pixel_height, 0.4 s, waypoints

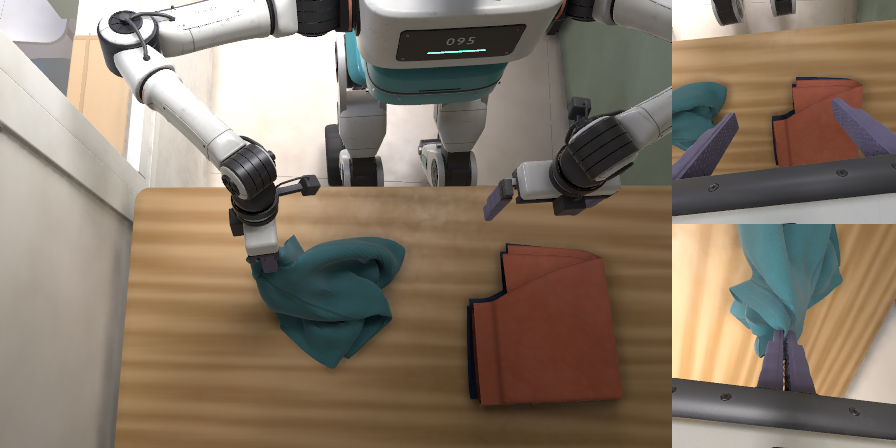R -115 1017 194, 2 95 -31, 15 -31 -94, 3. L 316 911 262, 0 100 0, 100 0 6, 128. Base. Camera 1193, 0 97 25, 100 0 0

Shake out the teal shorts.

R271255258485502498499 L531208282 B500500500
